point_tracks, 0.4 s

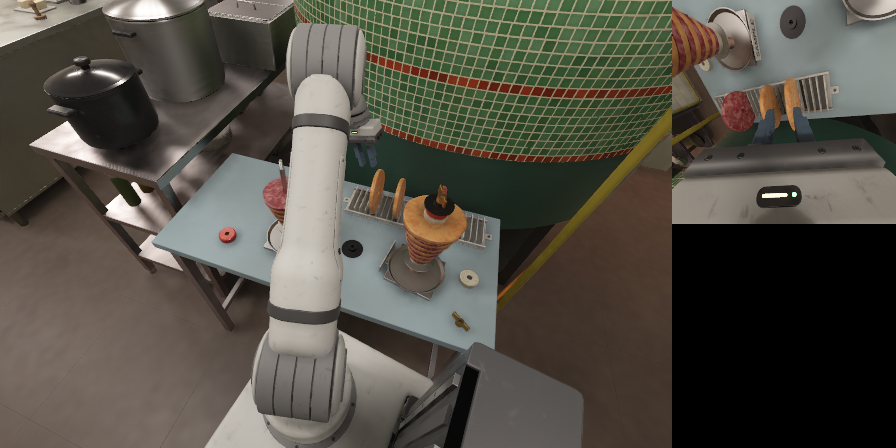R 90 -177 897, 28 72 63, -81 -17 55, 26. Base. Head -61 50. Camera 1587, 0 -64 -77
0: (356.7, 121.8, 0.821)
1: (373.8, 161.3, 0.885)
2: (359.7, 160.3, 0.910)
base: (0.000, 0.000, 0.000)
head: (-1.066, 0.881)

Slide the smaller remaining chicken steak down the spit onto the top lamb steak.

0: (396.8, 142.4, 0.831)
1: (404.1, 175.0, 0.922)
2: (388.7, 172.6, 0.936)
base: (0.000, 0.000, -0.001)
head: (-1.064, 0.881)
